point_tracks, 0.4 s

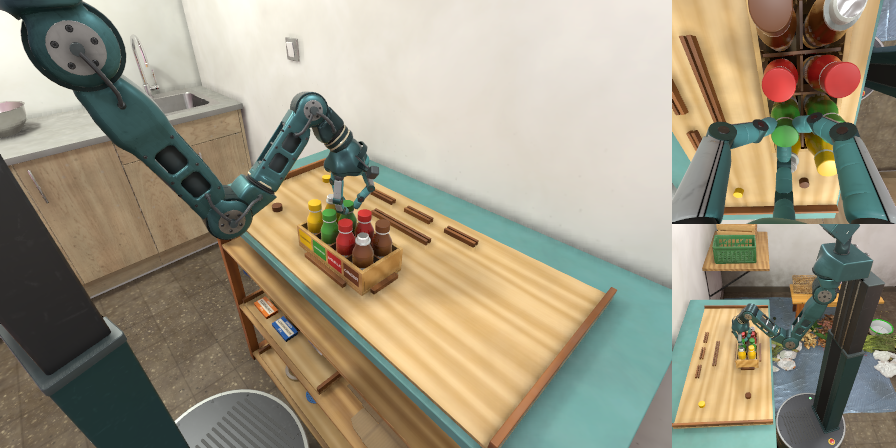R 29 -46 836, 5 81 58, -99 9 -4, 23, tips 0 -18 150, 17 10 150, -19 11 151. Base. Camera 577, -4 -82 -57
0: (345.3, 157.0, 0.767)
1: (356.1, 202.9, 0.837)
2: (338.1, 204.5, 0.835)
3: (0.000, -0.018, 0.150)
4: (0.017, 0.010, 0.150)
5: (-0.019, 0.011, 0.151)
base: (0.000, 0.000, 0.000)

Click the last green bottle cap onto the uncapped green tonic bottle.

0: (346.2, 155.6, 0.766)
1: (360.5, 201.8, 0.836)
2: (333.7, 203.8, 0.833)
3: (0.000, 0.023, 0.118)
4: (-0.030, -0.017, 0.100)
5: (0.029, -0.017, 0.100)
base: (0.000, 0.000, -0.001)
